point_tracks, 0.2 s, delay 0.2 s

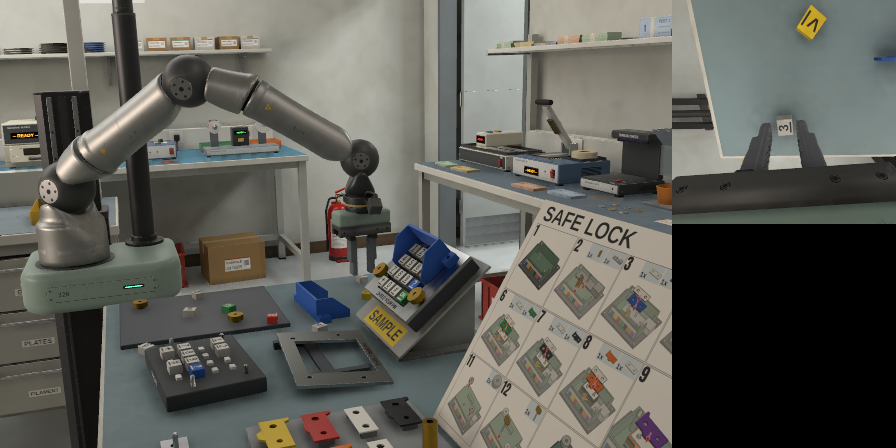R 54 89 1443, 3 98 22, -93 11 -35, 27. Base. Camera 428, -3 -98 -21
0: (359.9, 209.1, 1.417)
1: (371.8, 265.1, 1.451)
2: (350.7, 268.1, 1.434)
base: (0.000, 0.000, 0.000)

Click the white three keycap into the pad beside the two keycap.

0: (359.6, 210.7, 1.418)
1: (371.7, 266.7, 1.452)
2: (350.6, 269.7, 1.436)
